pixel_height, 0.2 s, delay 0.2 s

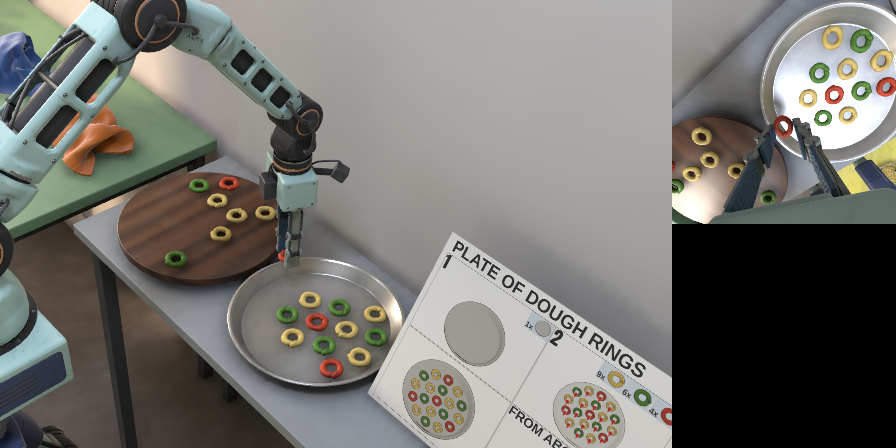R -18 1022 1156, -1 100 -1, 35 -1 -94, 33. Base. Camera 1110, 4 64 77, 100 -6 0

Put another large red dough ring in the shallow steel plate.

R341261081500492499498 B500500500
